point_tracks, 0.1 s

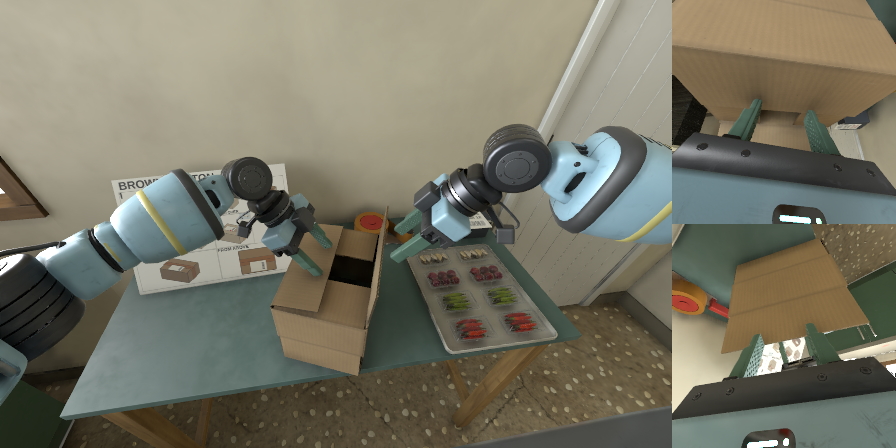R 114 30 485, -53 54 65, -26 63 -73, 60. L -31 65 558, 56 66 49, 25 -70 66, 60. Base. Head -9 40. Camera 620, 0 -76 -64
0: (456.0, 198.8, 0.406)
1: (401.9, 225.4, 0.514)
2: (398.1, 256.3, 0.456)
10: (280.3, 214.6, 0.499)
11: (325.2, 240.2, 0.585)
12: (313.6, 271.4, 0.532)
base: (0.000, 0.000, 0.000)
head: (-0.149, 0.701)

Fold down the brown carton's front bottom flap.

0: (443.4, 206.1, 0.420)
1: (392.4, 230.3, 0.526)
2: (387.8, 260.9, 0.468)
10: (279.9, 215.7, 0.501)
11: (324.6, 241.0, 0.587)
12: (313.0, 272.3, 0.534)
